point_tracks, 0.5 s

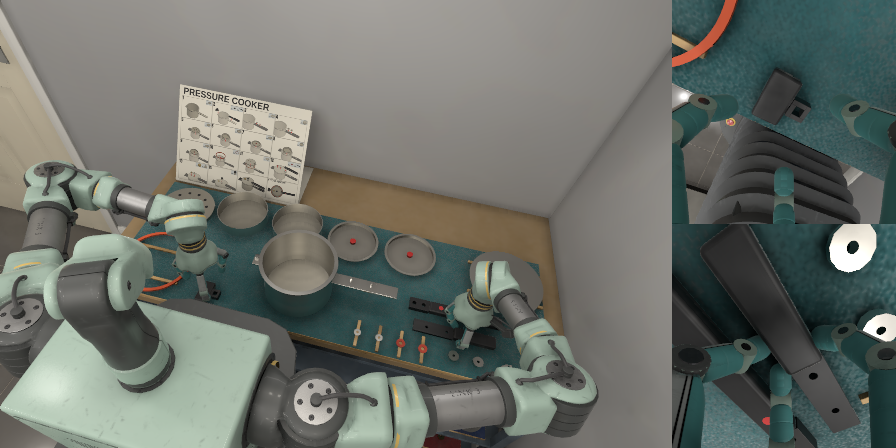R 315 269 1045, -7 64 77, -96 17 -23, 29, tips 0 -20 144, 29 15 147, -14 5 145. L -326 139 1023, -7 64 76, 69 -52 50, 80, tips 0 48 147, 41 -24 147, -41 -24 146. Base. Camera 976, 7 -64 -76
0: (474.5, 305.9, 0.953)
1: (467.5, 326.5, 1.051)
2: (450.3, 331.0, 1.040)
3: (0.000, -0.020, 0.144)
4: (0.029, 0.015, 0.147)
5: (-0.014, 0.005, 0.145)
10: (194.8, 250.2, 0.931)
11: (220.5, 267.3, 1.048)
12: (186.3, 290.8, 0.998)
13: (0.000, 0.048, 0.147)
14: (0.041, -0.024, 0.147)
15: (-0.041, -0.024, 0.146)
base: (0.000, 0.000, 0.000)

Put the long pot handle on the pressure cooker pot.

0: (481.5, 289.7, 0.901)
1: (470.6, 313.6, 0.996)
2: (458.4, 316.7, 0.989)
3: (0.000, -0.017, 0.143)
4: (0.012, 0.007, 0.141)
5: (-0.004, 0.003, 0.140)
10: (194.8, 250.2, 0.931)
11: (220.6, 267.2, 1.048)
12: (186.2, 290.9, 0.998)
14: (0.041, -0.025, 0.147)
15: (-0.042, -0.024, 0.147)
